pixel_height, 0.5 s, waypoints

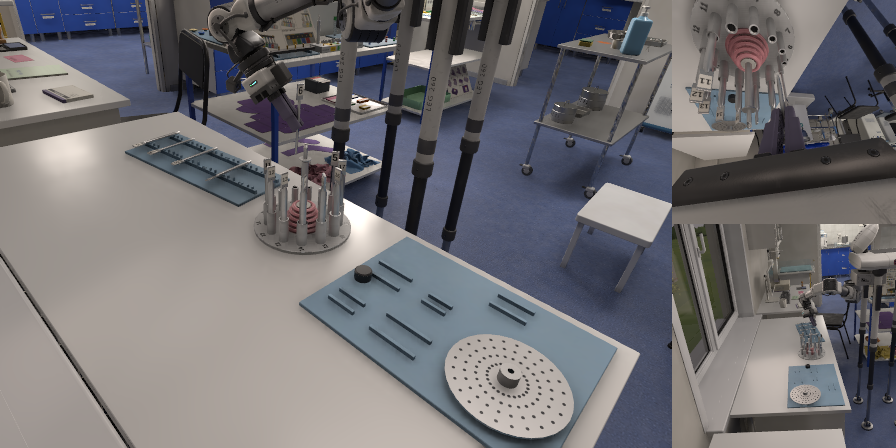R -60 323 892, 59 79 -17, 26 1 96, 5. Base. Camera 529, 4 53 85, 100 -7 0

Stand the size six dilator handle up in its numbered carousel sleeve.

R320155141499495496495 B500500500
